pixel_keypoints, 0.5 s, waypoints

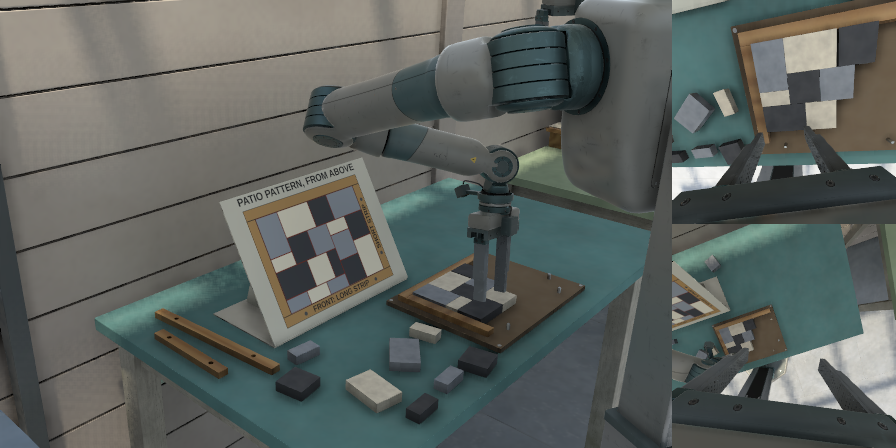R 495 -330 1543, -1 93 37, 94 -12 33, 128. L 315 135 1458, -1 98 21, 66 -15 74, 73. Base. Camera 1628, 1 -93 -38

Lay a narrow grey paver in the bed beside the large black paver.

R732185499696274499754268499 L598580379629659375604690369 B500500500
